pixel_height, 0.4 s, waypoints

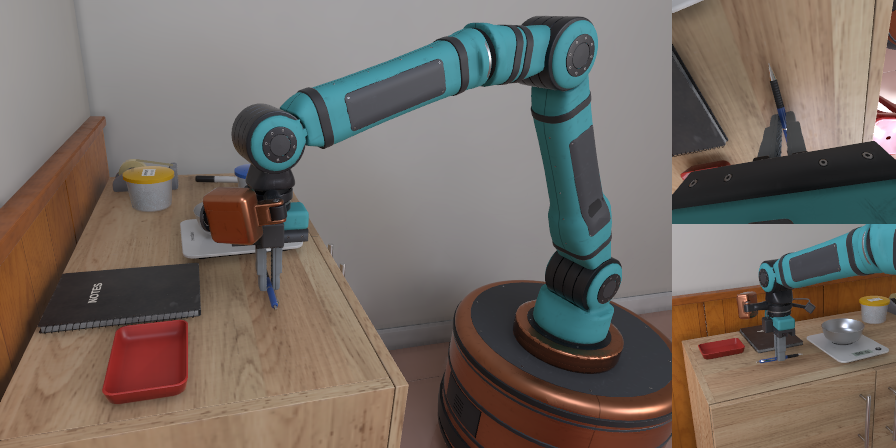R -84 372 638, 0 100 -2, 96 0 27, 9. Camera 403, 2 39 92, 100 -5 0

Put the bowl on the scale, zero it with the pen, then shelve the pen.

R270221113470509496492
